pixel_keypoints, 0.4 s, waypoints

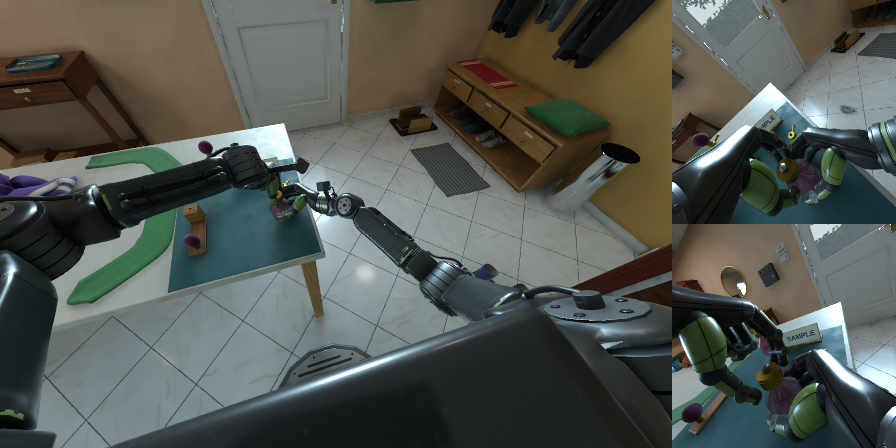R -172 -51 683, -88 44 18, -30 -81 50, 45, tips 15 15 124, 21 74 125, 4 76 125, -12 76 121, -28 71 109. L -166 -78 641, 0 57 82, 16 81 -56, 40, tips 15 -19 124, 24 -75 125, 6 -74 125, -10 -40 66, -22 -40 59. Base. Camera 568, 0 -58 -81

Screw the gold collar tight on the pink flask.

R476446505443484510440464500t502543486i500477494m501485496r500495499l500500500 L429404502449463513430448492t499500500i500500500m500500500r500500500l500500501 B500500500
